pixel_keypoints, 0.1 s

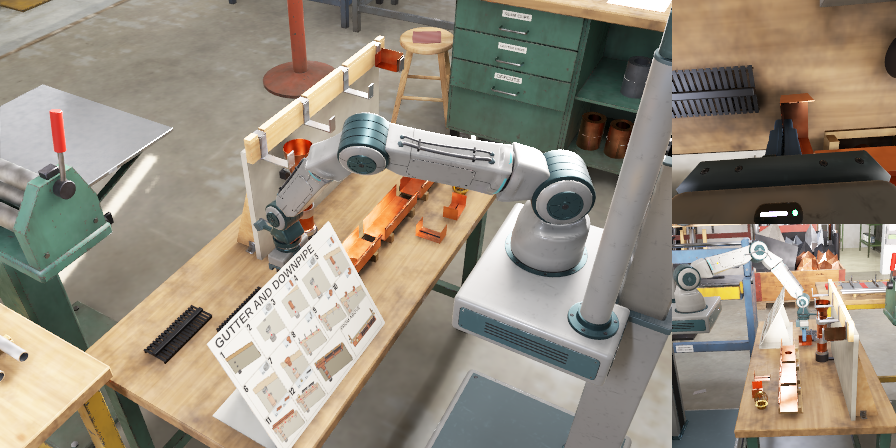R -112 142 1669, 4 76 64, 51 -57 64, 1. Base. Camera 1211, -4 -77 -64

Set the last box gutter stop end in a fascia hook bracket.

R450520492453576494457572491 B500500500
